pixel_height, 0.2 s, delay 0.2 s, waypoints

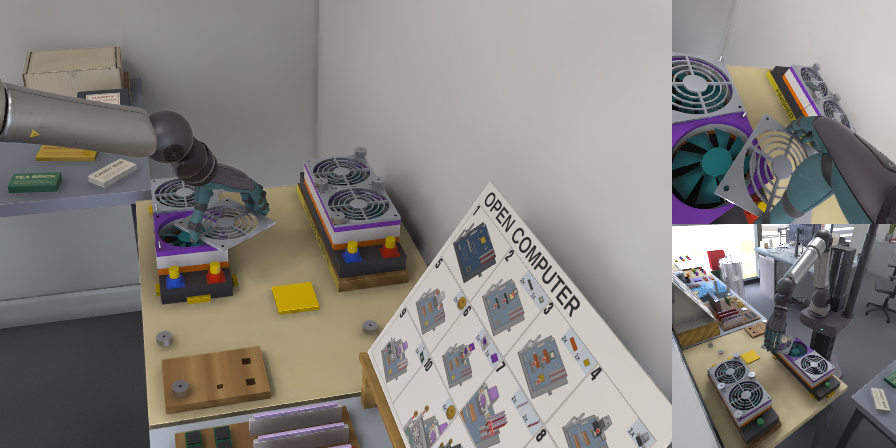R -172 734 1138, 0 100 0, 65 0 76, 96, tips 16 -19 119, 21 113 120, 4 113 122, -12 112 119, -28 102 103. Base. Camera 848, 1 54 84, 100 -2 0

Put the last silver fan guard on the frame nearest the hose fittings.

R208213121500525500500t499504501i500497501m499498501r500496501l500502499 B499500500
